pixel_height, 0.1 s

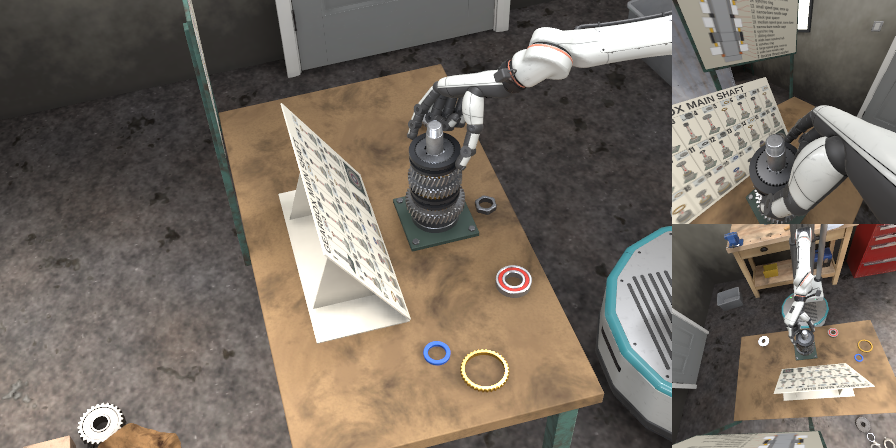R 93 1297 1332, -41 82 -39, -69 0 72, 73, tips 21 2 177, 21 131 178, 9 62 105, -14 57 94, -30 55 85. Camera 1510, -7 75 66, 100 9 0

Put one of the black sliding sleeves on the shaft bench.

R436147210500500501499t500501500i500500500m500500499r500500500l500500499
